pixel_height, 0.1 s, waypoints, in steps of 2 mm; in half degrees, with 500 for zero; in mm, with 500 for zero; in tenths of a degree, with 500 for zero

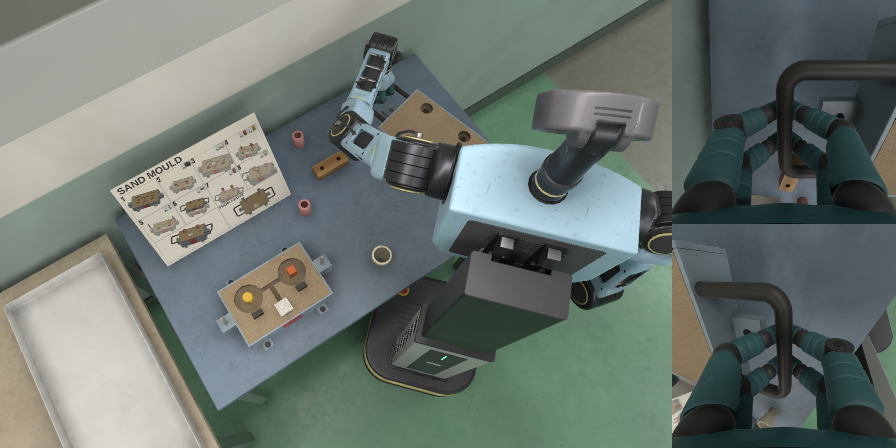R 439 1351 625, -28 93 25, 68 37 -63, 0, tips 19 -4 128, 19 4 129, -19 4 129, -19 -3 129. L 125 1350 914, 0 100 0, 73 0 -68, 0, tips 19 5 128, 19 -3 129, -19 -3 129, -19 5 129. Base. Camera 2324, 0 94 35, 100 0 0

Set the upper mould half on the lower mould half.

R507178500500489499501t500521486i500465471m500464469r500535471 L381099501491488489500t500478485i500533473m500534472r500465471 B500500500
